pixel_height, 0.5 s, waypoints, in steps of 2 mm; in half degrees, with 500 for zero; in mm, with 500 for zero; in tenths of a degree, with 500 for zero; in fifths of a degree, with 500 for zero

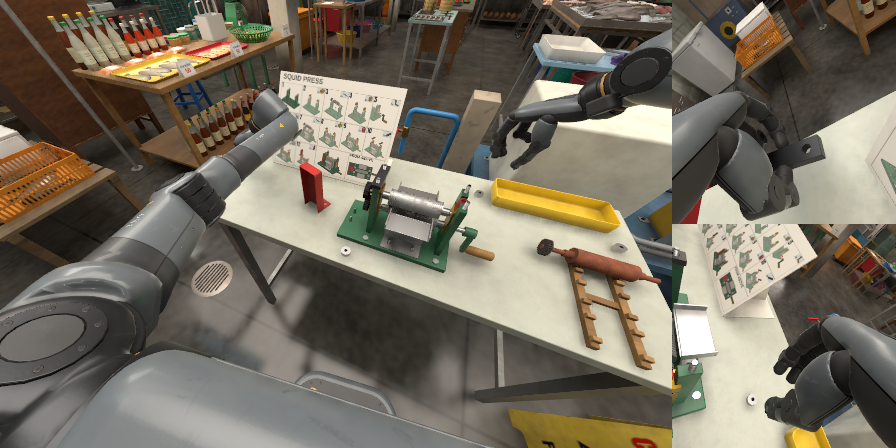R 363 270 410, 0 100 0, -36 0 93, 26, tips 17 26 124, 25 68 125, 6 68 124, -13 40 66. L -279 453 669, -3 100 1, 97 3 -25, 8, tips 17 -30 107, 25 -63 109, 6 -45 64, -13 -41 57. Base. Head 14 50. Camera 1310, 0 77 64, 100 0 0

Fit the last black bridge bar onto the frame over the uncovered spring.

R508155520500500500501t500500500i499499500m500499500r500500500 L259144464500526500492t502491497i499509496m500500500r500498499 B500500500
